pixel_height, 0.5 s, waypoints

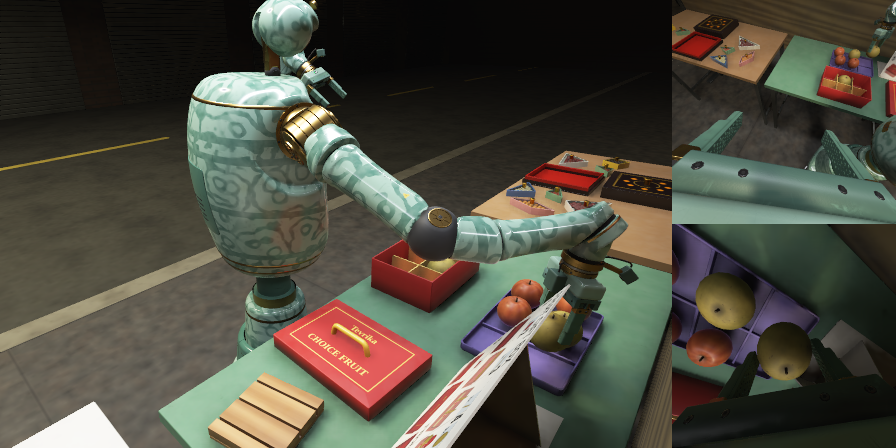R 416 524 674, -16 99 -2, 6 -1 -100, 73. L -8 219 1538, 71 63 -32, -50 13 -85, 110. Base. Camera 637, -1 41 91, 100 1 0

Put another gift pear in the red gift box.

R521278179500501501495 L333098418 B500500500
